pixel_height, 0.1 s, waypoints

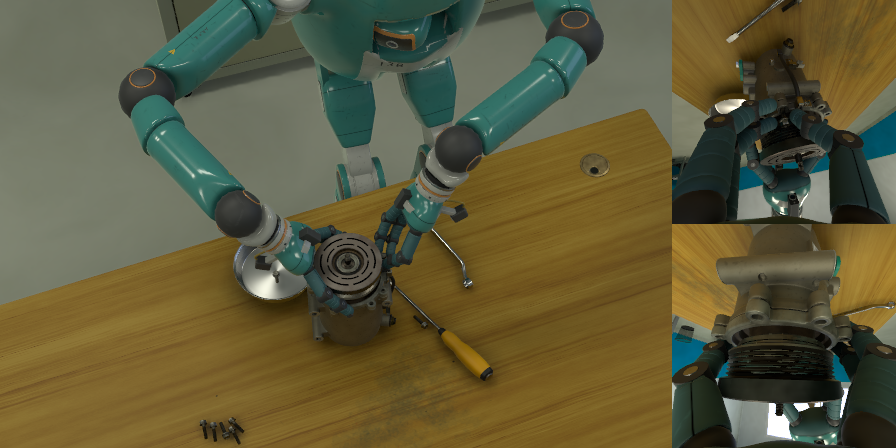R -55 1577 945, 66 75 -3, -3 6 100, 112, tips 0 -66 146, 12 66 146, -12 60 147. L 18 1558 971, -47 84 -27, 15 -22 -96, 14, tips 0 15 145, 12 -16 147, -12 -15 146. Camera 1729, -4 83 55, 100 4 0

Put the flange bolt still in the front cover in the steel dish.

R343274153500498500485t500530502i500484504m500478501 L387255168491500495503t500503501i500500499m500499500
